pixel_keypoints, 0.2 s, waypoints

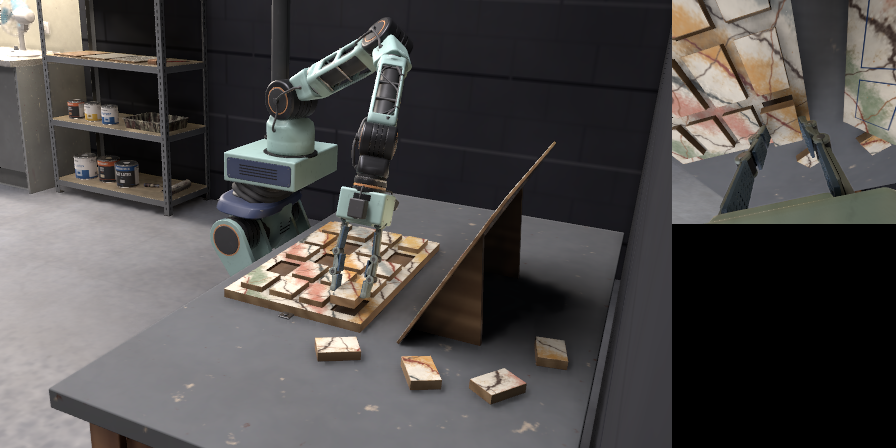R 31 115 1286, -18 98 5, 90 19 -40, 50. Base. Camera 599, 4 -94 -33

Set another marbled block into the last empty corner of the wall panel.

R527502503501587502530598504 B500500500
